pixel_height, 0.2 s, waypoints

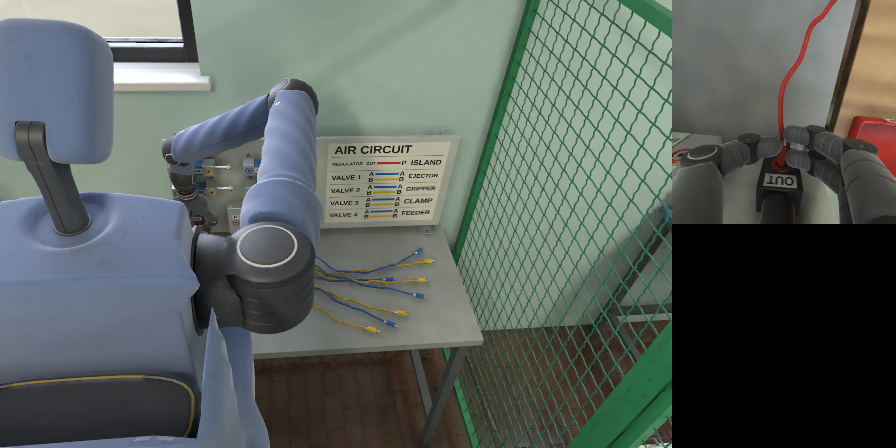R -408 1190 1237, -2 99 14, -99 0 -14, 2, tips 0 -14 159, 15 8 162, -15 13 162. Base. Camera 1289, 3 68 74, 100 -5 0

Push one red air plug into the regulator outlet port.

R196228099500500500498t500519487i500483488m500482489 B500500500
